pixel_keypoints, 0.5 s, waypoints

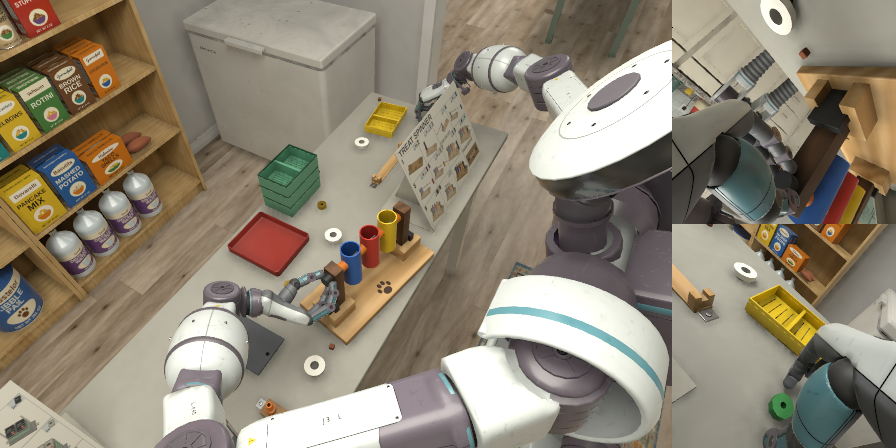R 369 -414 1756, 7 65 76, -97 -14 21, 36, tips 22 19 153, 21 96 155, 8 54 93. L -29 145 1095, 69 -57 44, -65 -76 4, 18, tips 21 -36 153, 34 -73 154, 9 -75 154. Base. Camera 1907, -6 -65 -76

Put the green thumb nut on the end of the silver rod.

R595302500598343500587341499t500506500i501490500m500500500 L451635500484582500490593500t502480494i498510497m499510496 B500500500
